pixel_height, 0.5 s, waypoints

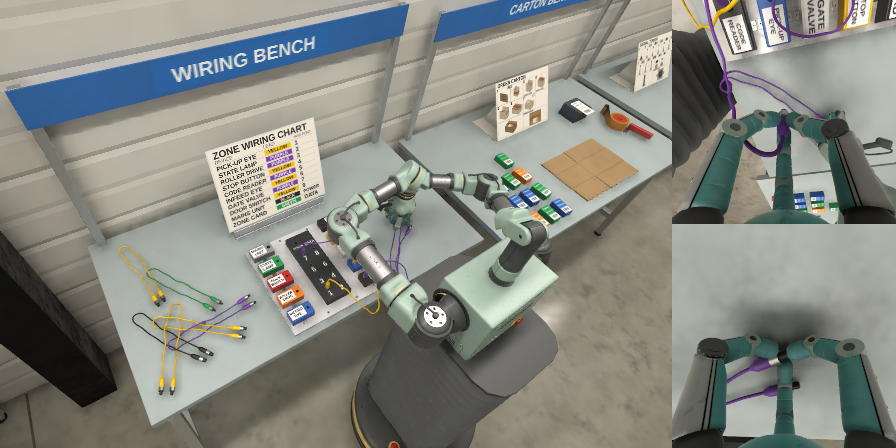R 381 1330 1123, 0 100 0, 99 0 14, 12, tips 0 -16 131, 11 6 130, -12 8 131. L 315 1141 954, -1 100 0, -79 -1 61, 9, tips 0 11 146, 11 -7 146, -11 -7 147. Base. Camera 1332, 7 77 63, 100 -9 0

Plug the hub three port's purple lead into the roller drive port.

R399218017500499500488t500501499i501501502m501496498 L395222191500500500491t498489494i486507492m517510489 B500500500
